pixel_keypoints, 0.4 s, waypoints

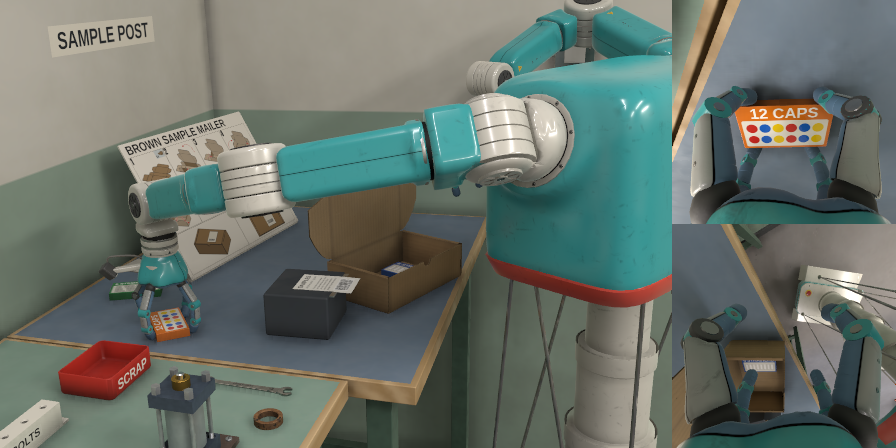R 296 -68 1513, 2 95 30, 6 30 -95, 101, tips 0 -57 123, 58 0 123, 0 57 123, -57 0 123. L -286 166 1312, 4 95 30, -90 -10 42, 83, tips 0 48 123, 46 0 123, 0 -48 123, -45 0 123. Base. Camera 554, -4 -95 -30

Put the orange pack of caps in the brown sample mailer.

R650357500641435502656460498t500500500i500500500m500500500r501500500 L336468478324567476365576482t500488499i480500497m500520498r519500497 B499500501
